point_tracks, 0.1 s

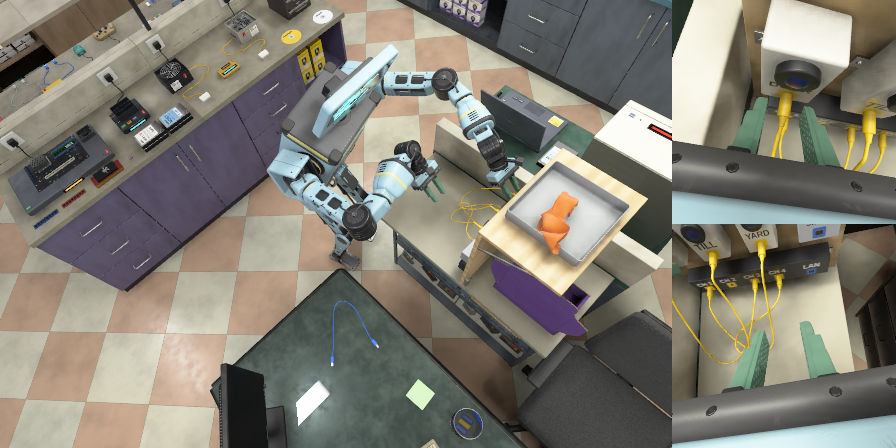R 373 -106 1503, 61 69 39, -66 71 -24, 34. L 666 -119 1546, 56 74 36, -73 65 -20, 34. Base. Camera 1677, -14 -45 -88
0: (419.9, 169.4, 1.456)
1: (441.5, 188.8, 1.509)
2: (432.7, 199.0, 1.496)
10: (499.0, 165.9, 1.502)
11: (507.5, 195.9, 1.540)
12: (516.9, 186.7, 1.551)
base: (0.000, 0.000, 0.000)

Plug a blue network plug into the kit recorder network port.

0: (410.4, 180.6, 1.456)
1: (433.2, 196.2, 1.515)
2: (426.6, 207.7, 1.499)
10: (496.7, 161.7, 1.494)
11: (505.3, 191.9, 1.533)
12: (514.7, 182.7, 1.544)
